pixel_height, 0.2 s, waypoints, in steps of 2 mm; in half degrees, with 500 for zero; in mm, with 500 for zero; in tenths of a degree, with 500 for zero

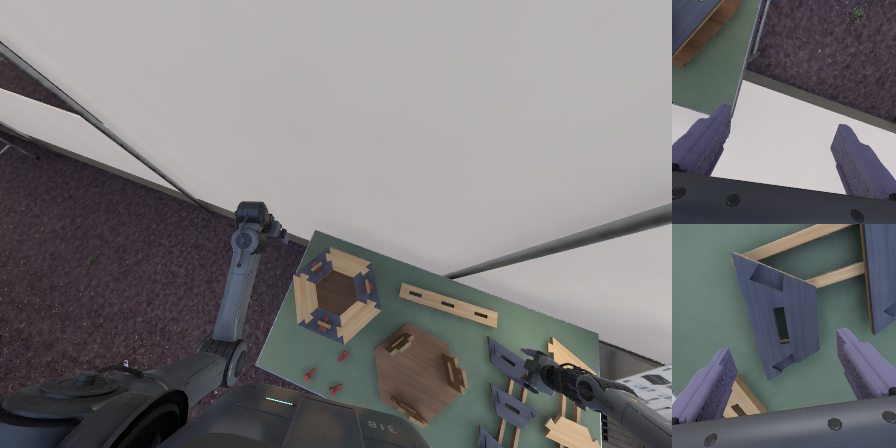R 652 914 -187, 5 100 2, -58 5 -81, 94. L -230 777 245, 0 100 0, -98 0 20, 94. Base. Camera 1788, 0 93 36, 100 0 0

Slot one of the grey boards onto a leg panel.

R516364427496502498500 L272236506
